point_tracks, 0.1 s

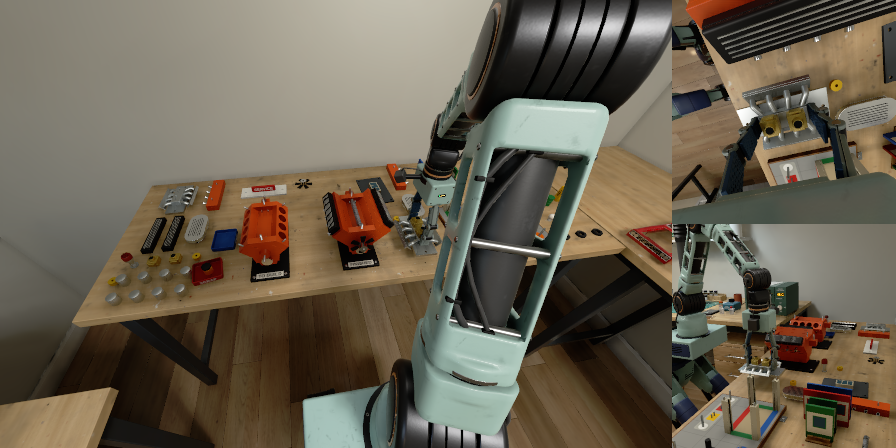R 233 11 718, 0 71 70, -15 -70 70, 79. Base. Camera 1393, 0 -70 -71
0: (428.8, 193.0, 0.634)
1: (424.5, 239.8, 0.683)
2: (411.4, 215.0, 0.753)
base: (0.000, 0.000, 0.000)

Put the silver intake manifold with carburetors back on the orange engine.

0: (433.1, 170.3, 0.587)
1: (427.7, 221.0, 0.640)
2: (414.3, 198.4, 0.704)
